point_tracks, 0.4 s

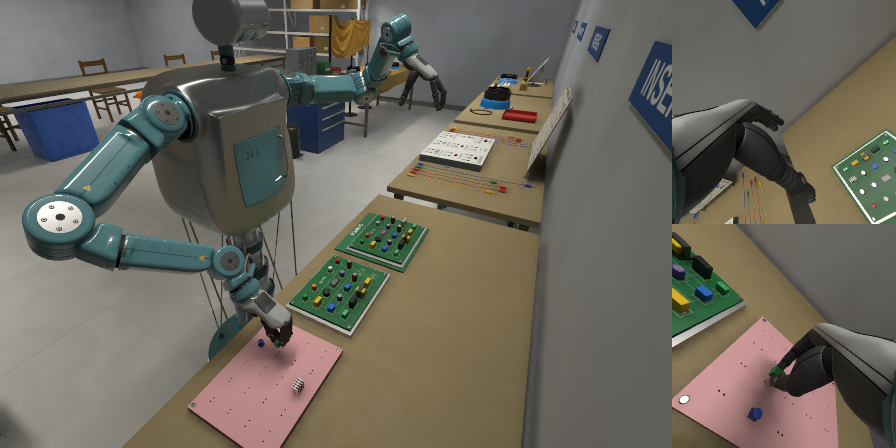R -132 267 773, 2 86 52, 87 24 -43, 0, tips 15 35 124, 16 57 125, 6 44 69. L 258 -368 1031, -1 85 53, -88 -26 40, 96, tips 15 12 123, 21 -106 124, 4 -106 125. Base. Camera 682, 1 -85 -53
0: (271.7, 300.8, 0.711)
1: (274.2, 337.4, 0.777)
2: (281.2, 340.9, 0.769)
3: (0.015, 0.035, 0.124)
4: (0.016, 0.057, 0.125)
5: (0.006, 0.044, 0.069)
10: (424.9, 60.0, 0.967)
11: (401.0, 101.0, 1.054)
12: (437.9, 105.4, 1.008)
13: (0.015, 0.012, 0.123)
14: (0.021, -0.106, 0.124)
15: (0.004, -0.106, 0.125)
base: (0.000, 0.000, 0.000)

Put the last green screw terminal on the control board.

0: (300.6, 273.7, 0.751)
1: (300.5, 310.7, 0.817)
2: (307.5, 313.7, 0.809)
3: (0.017, 0.048, 0.120)
4: (0.018, 0.046, 0.121)
5: (0.006, 0.044, 0.066)
10: (424.9, 60.0, 0.968)
11: (401.0, 101.1, 1.055)
12: (438.0, 105.4, 1.008)
